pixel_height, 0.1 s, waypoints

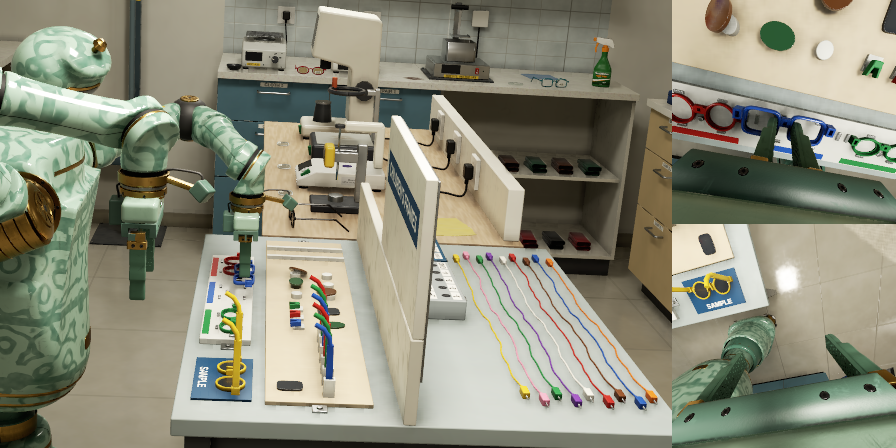R -238 523 1484, 0 100 0, 6 0 -100, 110. L -134 705 2082, 1 100 0, 6 0 -100, 21. Base. Camera 751, 2 28 96, 100 -6 0

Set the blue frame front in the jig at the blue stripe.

R141275228500500500500 L237272042500500501492 B500500499
